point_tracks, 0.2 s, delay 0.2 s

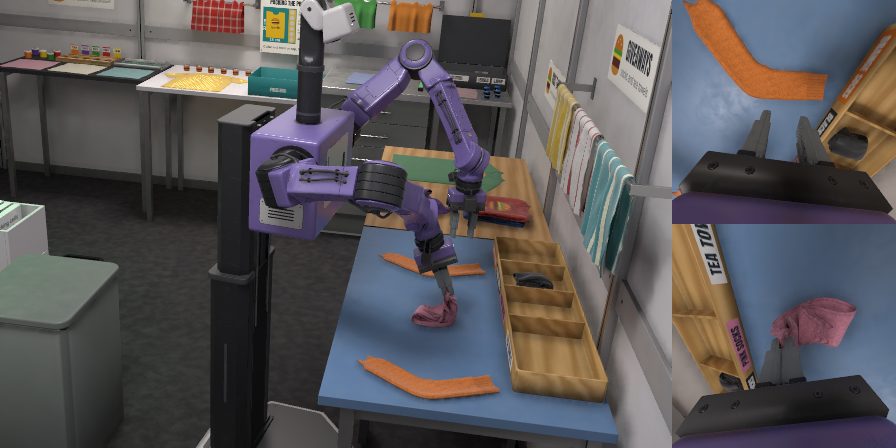R 271 160 1865, 35 88 33, -94 31 16, 5. L 343 23 2087, -7 92 38, 99 2 13, 38. Base. Camera 1709, 6 -93 -37
0: (431.2, 246.2, 1.825)
1: (451.3, 287.3, 1.863)
2: (441.6, 290.4, 1.867)
10: (466.4, 190.2, 2.042)
11: (470.9, 231.7, 2.091)
12: (450.4, 231.4, 2.083)
base: (0.000, 0.000, 0.000)

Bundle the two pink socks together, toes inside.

0: (410.7, 247.0, 1.838)
1: (438.0, 285.9, 1.864)
2: (430.6, 289.2, 1.870)
10: (466.5, 190.2, 2.042)
11: (471.0, 231.7, 2.091)
12: (450.4, 231.4, 2.084)
base: (0.000, 0.000, -0.001)
